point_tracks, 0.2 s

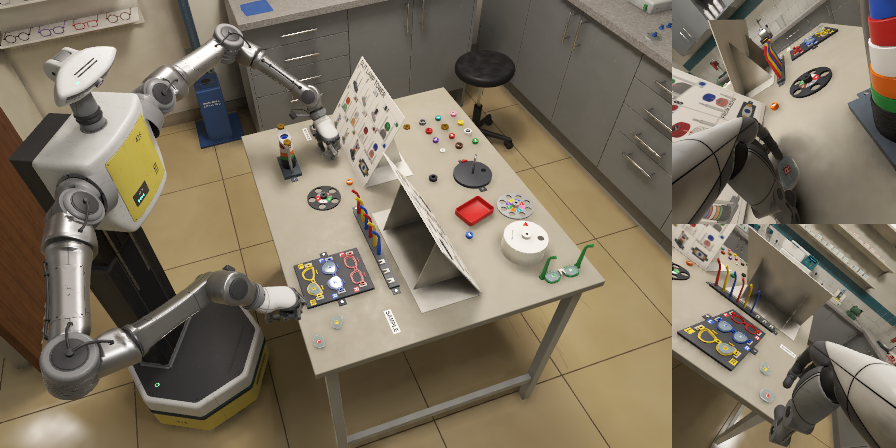R -129 240 1343, 7 67 74, 95 -27 16, 14, tips 16 29 122, 18 72 123, 7 47 80, -11 44 72. L -31 -266 1990, 7 67 74, -59 -57 57, 30, tips 14 -19 122, 16 -82 123, 7 -47 80, -11 -44 71. Base. Camera 1298, -7 -67 -74
0: (278.3, 288.7, 1.254)
1: (278.8, 317.2, 1.340)
2: (291.5, 313.3, 1.345)
3: (0.016, 0.029, 0.122)
4: (0.018, 0.072, 0.123)
5: (0.007, 0.047, 0.080)
6: (-0.011, 0.044, 0.072)
10: (324.1, 128.8, 1.901)
11: (323.1, 150.7, 2.004)
12: (330.6, 157.1, 1.975)
13: (0.014, -0.019, 0.122)
14: (0.016, -0.082, 0.123)
15: (0.007, -0.047, 0.080)
16: (-0.011, -0.044, 0.071)
base: (0.000, 0.000, 0.000)

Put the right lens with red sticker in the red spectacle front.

0: (278.5, 288.9, 1.254)
1: (278.9, 317.4, 1.340)
2: (291.6, 313.4, 1.345)
6: (-0.010, 0.044, 0.072)
10: (324.0, 129.5, 1.903)
11: (323.0, 151.3, 2.006)
12: (330.5, 157.7, 1.977)
13: (0.014, -0.018, 0.122)
